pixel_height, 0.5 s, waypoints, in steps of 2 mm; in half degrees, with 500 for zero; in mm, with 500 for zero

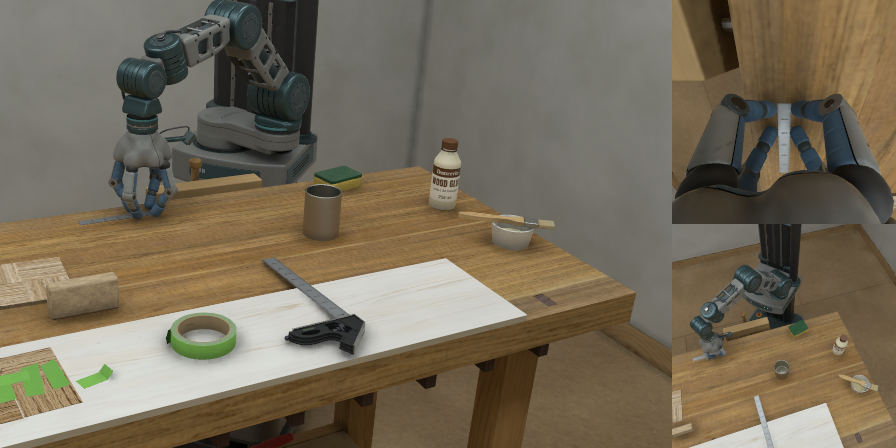R -334 713 1651, 0 100 -1, -26 0 -97, 33, tips 0 -26 157, 26 0 157, 0 26 157, -26 0 157. Camera 1631, 3 40 92, 100 -7 0

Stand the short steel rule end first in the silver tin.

R143207457500500500489t500505500i495500500m500495500r505500500
